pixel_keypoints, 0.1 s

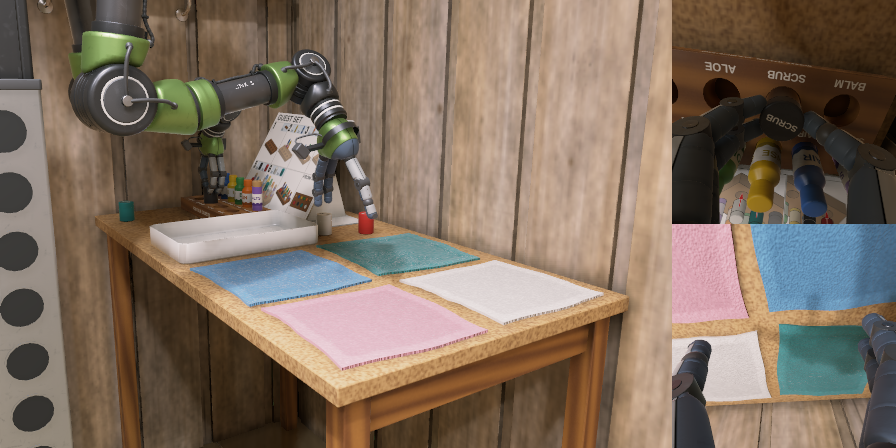R 17 -37 1140, 13 94 32, -58 -19 80, 126, tips 0 -75 146, 12 74 147, -12 74 147. L -340 -100 1714, -5 98 17, -59 -17 79, 29, tips 0 23 145, 12 -23 146, -12 -23 146. Base. Camera 1167, 1 -97 -22

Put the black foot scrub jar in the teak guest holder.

R500371500534478500486459500m500500500 L375380501371445498377448505t500488496i500510497m500510497 B500500500
